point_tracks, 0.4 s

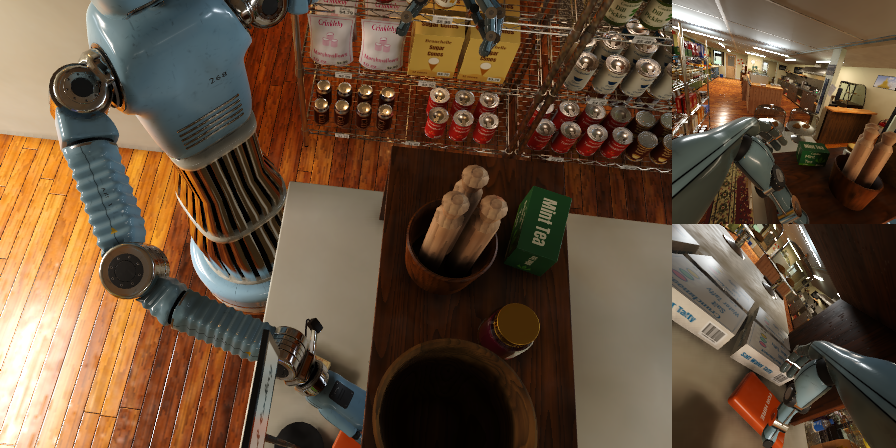R 49 380 1023, -7 59 80, 89 40 -21, 97, tips 16 32 128, 25 145 127, 6 146 127, -11 147 122, -28 149 106. L 171 -294 836, -23 92 31, -96 -27 8, 108, tips 16 -23 126, 25 -155 127, 6 -155 127, -11 -156 122, -28 -156 103. Camera 1157, 0 -41 -91
0: (368.2, 400.3, 0.927)
1: (333.3, 406.3, 1.036)
2: (388.3, 435.5, 1.011)
3: (0.016, 0.032, 0.128)
4: (0.025, 0.145, 0.127)
5: (0.006, 0.146, 0.127)
6: (-0.011, 0.147, 0.122)
7: (-0.028, 0.149, 0.106)
10: (467.0, -46.8, 0.800)
11: (404.1, 26.1, 0.842)
12: (483.7, 45.4, 0.831)
13: (0.016, -0.023, 0.126)
14: (0.025, -0.155, 0.127)
15: (0.006, -0.155, 0.127)
16: (-0.011, -0.156, 0.122)
17: (-0.028, -0.156, 0.103)

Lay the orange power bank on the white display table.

0: (367.6, 400.9, 0.930)
1: (332.9, 406.6, 1.039)
2: (387.7, 436.0, 1.013)
10: (467.1, -47.1, 0.799)
11: (404.2, 25.8, 0.841)
12: (483.9, 45.1, 0.831)
